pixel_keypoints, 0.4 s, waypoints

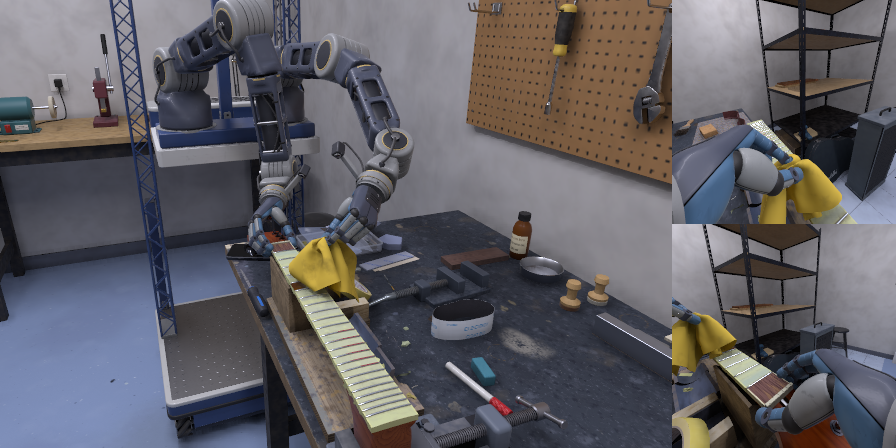R -112 41 980, 47 81 -36, -74 15 -65, 41, tips 13 11 105, 18 66 105, 3 64 106, -11 60 102. L -14 28 809, -70 72 6, -21 -27 94, 0, tips 14 -31 104, 14 -44 105, 5 -38 53, -9 -37 46. Camera 533, 1 -93 -38

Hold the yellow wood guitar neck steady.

R418459500452526496433532505t499510499i499496500m500494499r500498499 L522496502471571501473578501t499490497i502507497m500500500r500501500
